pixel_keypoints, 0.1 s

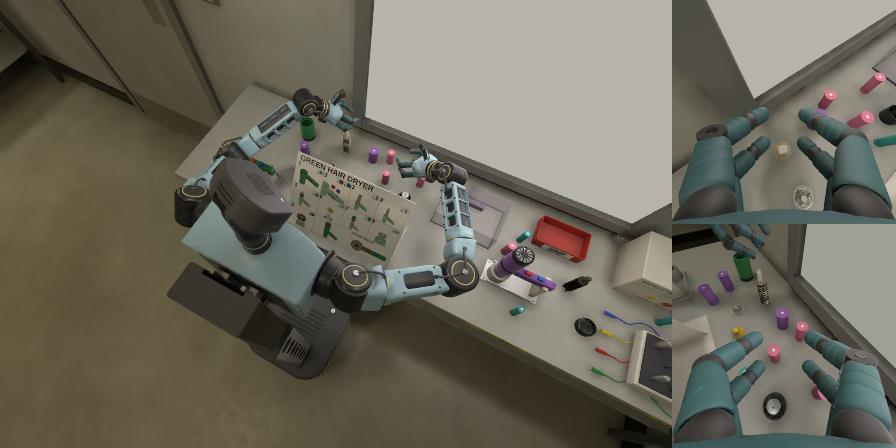R 246 -219 1187, -42 -35 84, 84 -50 21, 42, tips 19 -29 131, 19 29 131, -19 29 131, -19 -29 131. L 52 -392 1271, 69 1 72, 39 84 -38, 30, tips 19 23 131, 19 -23 131, -19 -23 131, -19 23 131. Base. Camera 1997, -2 -41 -91

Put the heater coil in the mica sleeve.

R592444528562437525579423526t500500500i500500500m500500500r500500500 L490329500t500500500i500499500m500499500r500501500 B500500500
